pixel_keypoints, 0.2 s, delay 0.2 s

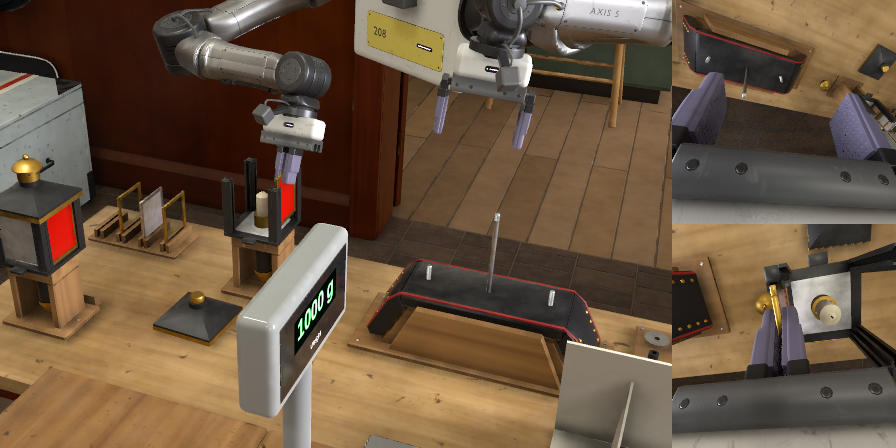R -86 -81 1487, -18 98 7, -93 -19 30, 3. L 189 -126 1151, -14 90 40, -97 -20 11, 94. Base. Camera 1681, 2 -88 -48

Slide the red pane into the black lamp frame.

R461340506454444507445441505 B500500500
